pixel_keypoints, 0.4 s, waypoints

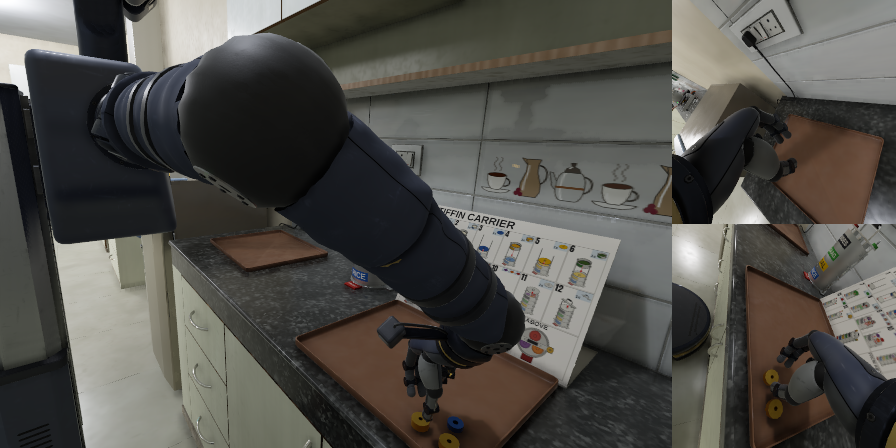R 131 266 514, -4 97 24, -11 -24 96, 31, tips 15 23 125, 24 69 125, 6 69 125, -10 40 66, -21 39 60. L -200 -191 1233, -4 97 24, -4 23 -97, 31, tips 14 -23 124, 24 -70 125, 6 -70 125, -10 -40 66, -22 -39 60. Base. Camera 426, 4 -97 -23

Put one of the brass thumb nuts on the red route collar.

R591683510590809505576766513t500501500i500500500m500500500r500500499l500500499 L444370501443421505446420496t500500500i500500500m500500500r500500500l500500500 B500500500
